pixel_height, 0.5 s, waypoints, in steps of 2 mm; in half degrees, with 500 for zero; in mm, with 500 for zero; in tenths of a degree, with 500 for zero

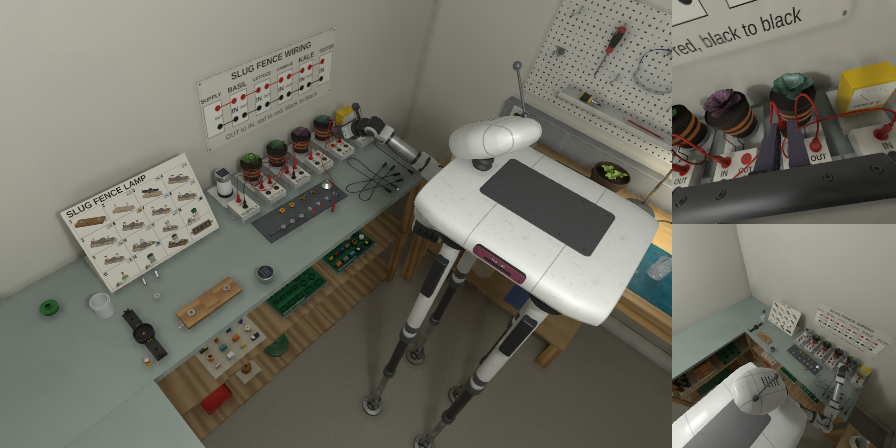R 109 1189 1552, -61 54 58, 69 1 72, 10. Base. Camera 2166, 7 76 65, 100 -9 0

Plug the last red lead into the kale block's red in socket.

R335136466500500500490 B500500500
